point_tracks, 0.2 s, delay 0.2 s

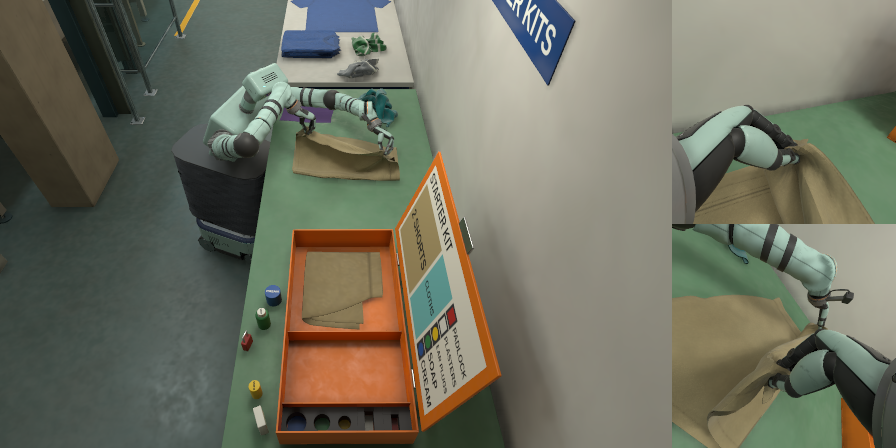R -118 -396 1800, -1 73 68, 100 0 1, 0, tips 13 30 105, 18 41 105, 3 40 106. L 203 -298 1769, -11 99 -6, -99 -11 8, 0, tips 12 -31 105, 19 -42 106, 4 -42 104. Base. Camera 1238, 0 -67 -74
0: (306.2, 104.1, 1.718)
1: (305.0, 130.1, 1.800)
2: (309.7, 130.1, 1.800)
3: (0.013, 0.030, 0.105)
4: (0.018, 0.041, 0.105)
5: (0.003, 0.040, 0.106)
10: (386.5, 123.9, 1.776)
11: (381.1, 151.7, 1.770)
12: (385.9, 152.1, 1.768)
13: (0.012, -0.031, 0.105)
14: (0.019, -0.042, 0.106)
15: (0.004, -0.042, 0.104)
base: (0.000, 0.000, 0.000)

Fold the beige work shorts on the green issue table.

0: (306.1, 103.9, 1.718)
1: (304.8, 130.0, 1.800)
2: (309.5, 130.0, 1.800)
3: (0.019, 0.072, 0.078)
4: (0.013, 0.012, 0.086)
5: (0.005, 0.023, 0.095)
10: (386.5, 124.8, 1.772)
11: (381.2, 152.7, 1.765)
12: (386.0, 153.1, 1.763)
13: (0.020, -0.075, 0.076)
14: (0.013, -0.012, 0.087)
15: (0.004, -0.031, 0.097)
base: (-0.002, 0.007, 0.000)
